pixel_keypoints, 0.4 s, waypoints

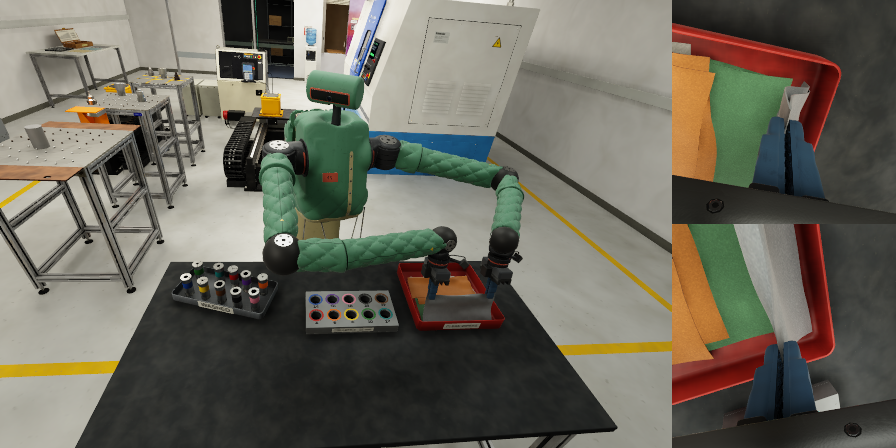R 327 243 1093, -5 92 38, 10 38 -92, 2. L 537 245 1117, -5 93 37, 10 38 -92, 2. Base. Camera 1747, 7 -83 -56

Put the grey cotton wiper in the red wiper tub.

R593555552588601534590604542 L649555551645603542643600533
